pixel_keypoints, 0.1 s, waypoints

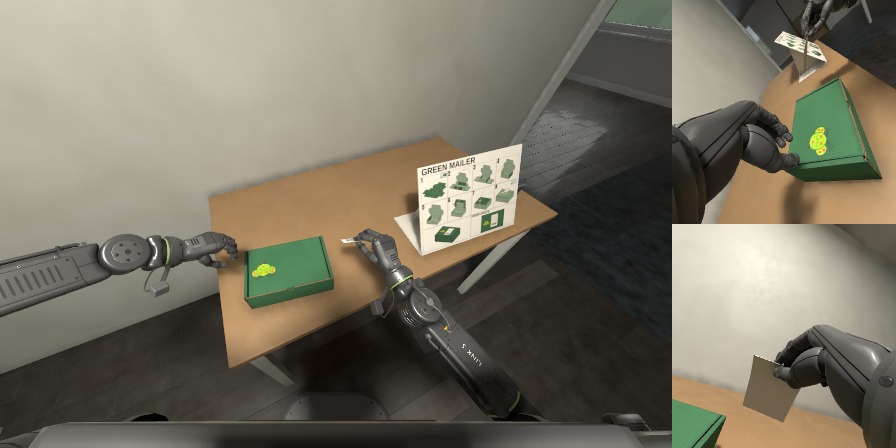R 57 43 562, -59 -23 78, 0 -96 -28, 0, tips 13 37 103, 20 44 105, 5 43 105, -9 36 47, -18 35 42. L -272 91 570, 20 51 84, -74 64 -21, 16, tips 13 -22 105, 18 -51 105, 3 -51 105, -11 -50 103, -24 -75 91. Base. Head 0 49. Camera 662, 0 -66 -75

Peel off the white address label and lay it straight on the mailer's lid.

R539543504505528505504517506t505529482i496483491m499486491r500500500l501499501 L359520499388558501398547498t500496500i500504500m500504500r500504500l500500500 B500501500 E500500
